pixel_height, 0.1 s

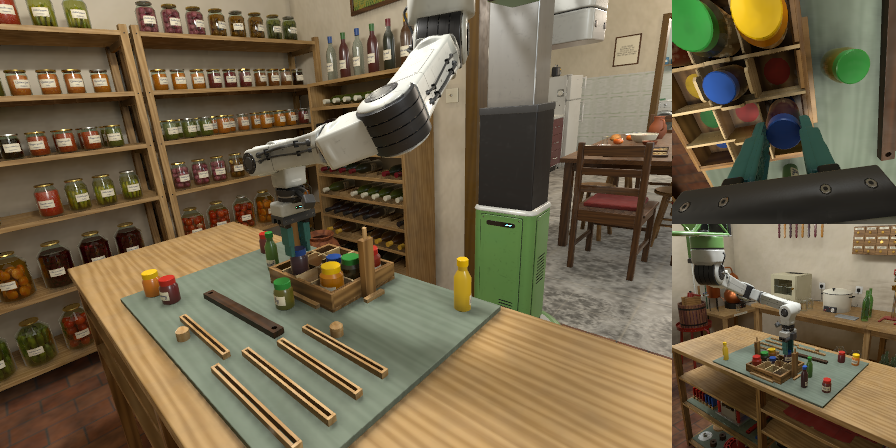R -123 315 858, 0 100 0, -73 0 -68, 36. Base. Camera 430, -3 29 96, 100 9 0

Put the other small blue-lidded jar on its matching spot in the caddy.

R298254097500500500464 B500500500
